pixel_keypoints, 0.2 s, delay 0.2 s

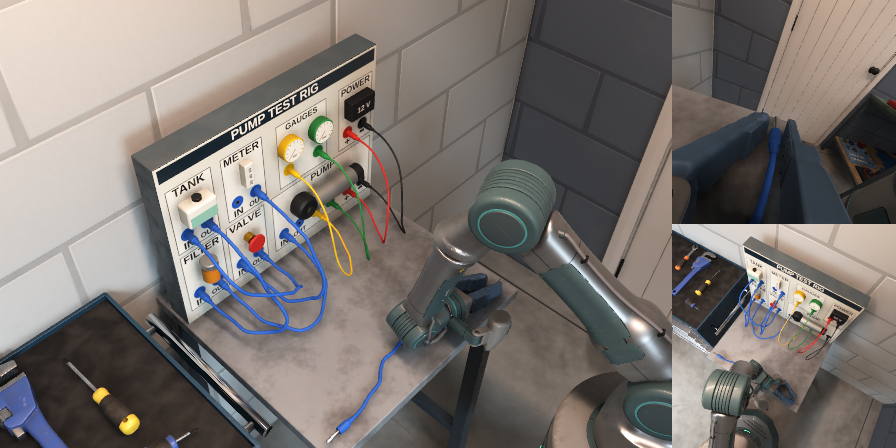R 326 134 1492, 74 -21 64, 65 46 -61, 20. Base. Camera 2057, 0 -70 -71

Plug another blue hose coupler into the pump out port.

R619620501651593498659600506 B500500500
